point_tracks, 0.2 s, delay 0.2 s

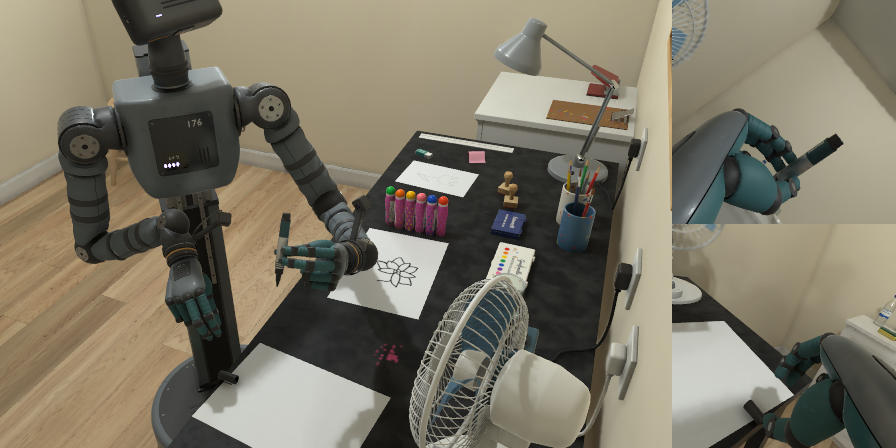R -230 192 1124, 38 90 21, 6 20 -98, 39, tips 15 20 124, 24 74 125, 6 74 125, -10 40 66, -22 39 59. L -82 49 978, -91 -7 -42, -40 -17 90, 10, tips 15 -34 124, 23 -60 125, 6 -59 125, -10 -40 63, -21 -38 55. Camera 880, -2 -83 -55
0: (185.6, 268.6, 1.099)
1: (215.2, 319.4, 1.153)
2: (210.8, 331.0, 1.095)
3: (0.015, 0.020, 0.124)
4: (0.024, 0.074, 0.125)
5: (0.006, 0.074, 0.125)
6: (-0.010, 0.040, 0.066)
7: (-0.022, 0.039, 0.059)
10: (350.3, 256.3, 1.028)
11: (281.7, 251.1, 0.991)
12: (287.7, 255.0, 0.964)
13: (0.015, -0.034, 0.124)
14: (0.023, -0.060, 0.125)
15: (0.006, -0.059, 0.125)
16: (-0.010, -0.040, 0.063)
17: (-0.021, -0.038, 0.055)

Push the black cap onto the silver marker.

0: (183.0, 277.6, 1.102)
1: (214.6, 326.9, 1.156)
2: (202.0, 341.8, 1.101)
7: (-0.021, 0.039, 0.058)
10: (350.4, 256.3, 1.028)
11: (282.8, 251.7, 0.987)
12: (286.7, 254.3, 0.969)
13: (0.018, -0.054, 0.116)
14: (0.022, -0.050, 0.122)
15: (0.005, -0.049, 0.120)
16: (-0.010, -0.040, 0.064)
17: (-0.020, -0.038, 0.055)
